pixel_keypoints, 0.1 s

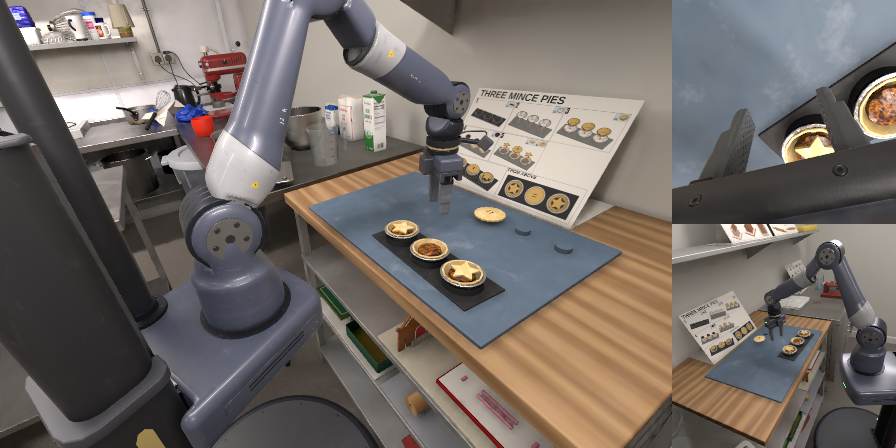R 236 -50 746, 8 87 49, 9 48 -87, 55. Base. Camera 437, -9 -86 -49

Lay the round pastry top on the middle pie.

R626385517612448527629473501
